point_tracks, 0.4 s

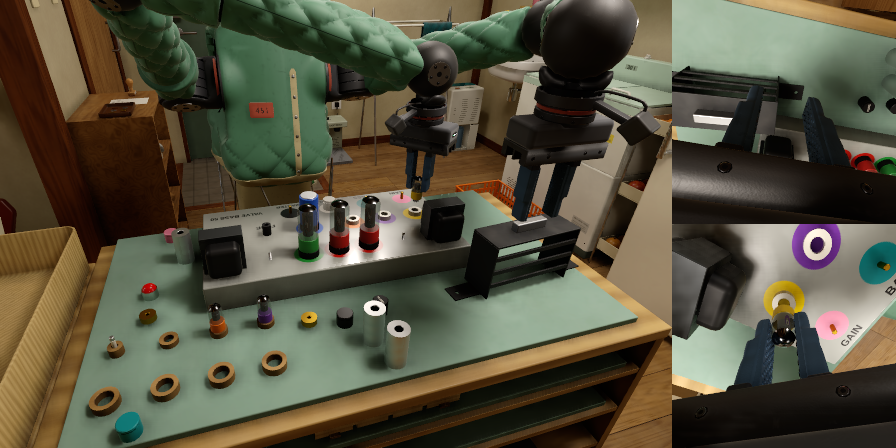R 158 -79 795, 0 86 51, -83 -28 47, 19. L 263 -21 543, 0 86 51, -97 12 -22, 36. Base. Camera 470, 0 -86 -51
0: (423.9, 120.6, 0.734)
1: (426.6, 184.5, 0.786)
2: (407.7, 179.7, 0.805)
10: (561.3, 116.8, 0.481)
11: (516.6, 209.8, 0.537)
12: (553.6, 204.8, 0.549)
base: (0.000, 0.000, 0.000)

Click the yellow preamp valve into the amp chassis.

0: (423.6, 121.8, 0.736)
1: (423.9, 184.9, 0.790)
2: (410.2, 181.5, 0.803)
10: (561.3, 116.5, 0.481)
11: (516.5, 209.5, 0.537)
12: (553.6, 204.6, 0.549)
